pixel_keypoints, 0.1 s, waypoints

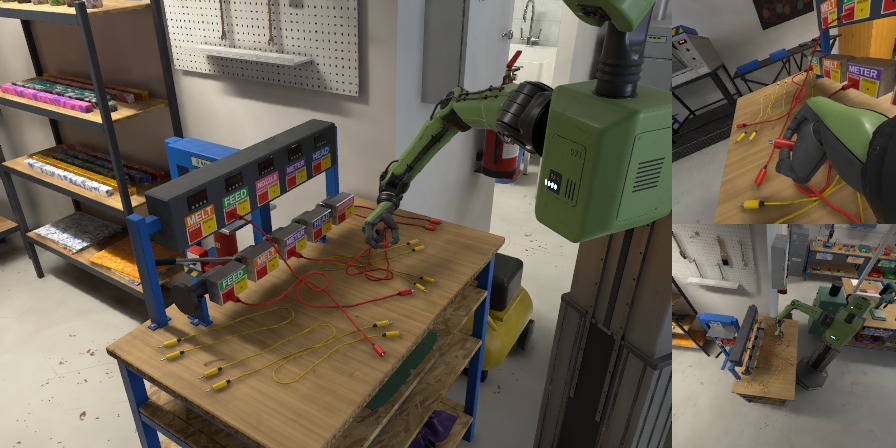R 134 67 1467, 31 89 -35, -93 20 -31, 2, tips 15 34 106, 18 57 108, 7 45 63, -10 43 55. Base. Camera 855, -3 -88 -47

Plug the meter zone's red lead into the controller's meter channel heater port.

R517477484532536479527537482t503520488i505480486m500500500r500499501 B501500500
